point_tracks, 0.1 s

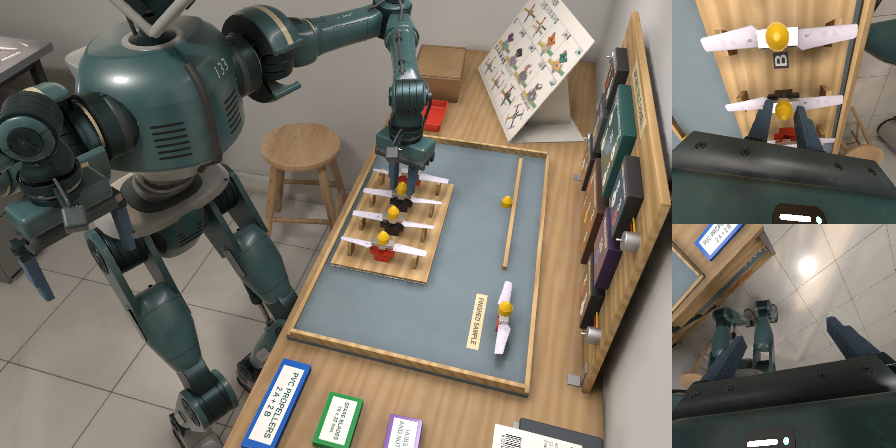R -326 53 771, 3 76 65, -66 50 -56, 110. L 139 -79 1225, 2 76 65, -81 -36 45, 30. Base. Camera 1589, -3 -76 -65
0: (56.2, 190.6, 0.694)
1: (129.1, 237.9, 0.808)
2: (40.5, 291.4, 0.735)
10: (404.5, 136.1, 1.147)
11: (391.3, 181.2, 1.237)
12: (411.9, 189.2, 1.214)
base: (0.000, 0.000, 0.000)

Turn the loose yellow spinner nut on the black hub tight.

0: (56.0, 190.7, 0.694)
1: (129.0, 238.0, 0.808)
2: (40.3, 291.5, 0.735)
10: (404.1, 136.0, 1.147)
11: (389.6, 184.7, 1.228)
12: (413.5, 185.6, 1.223)
